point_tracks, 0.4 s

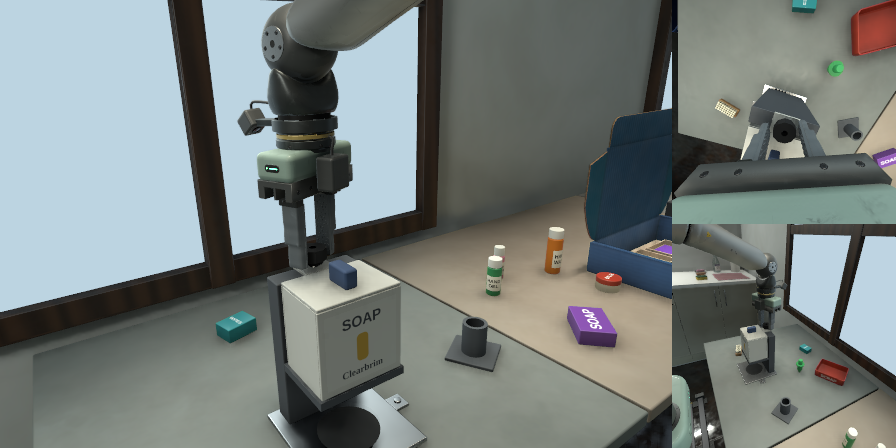R -28 31 531, 4 95 31, 57 -28 77, 41. Camera 413, -4 -95 -31
0: (305.3, 145.8, 0.493)
1: (294.6, 258.1, 0.508)
2: (326.5, 241.2, 0.554)

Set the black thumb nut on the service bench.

0: (305.3, 145.8, 0.493)
1: (304.9, 252.2, 0.523)
2: (317.4, 246.5, 0.539)
